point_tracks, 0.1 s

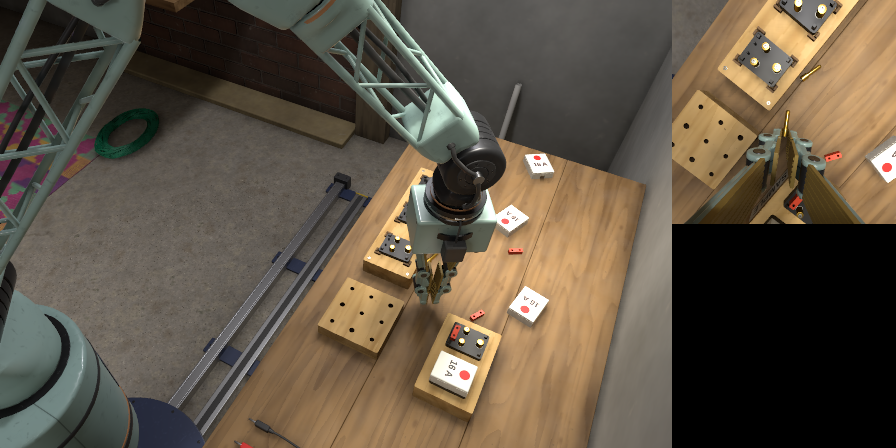R 171 121 995, -1 64 77, 100 -3 4, 9. Base. Camera 886, 0 -66 -75
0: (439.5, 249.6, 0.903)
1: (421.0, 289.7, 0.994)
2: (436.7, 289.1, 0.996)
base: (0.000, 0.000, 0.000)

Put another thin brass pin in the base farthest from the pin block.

0: (448.0, 212.3, 0.908)
1: (427.2, 262.9, 0.985)
2: (437.7, 262.5, 0.989)
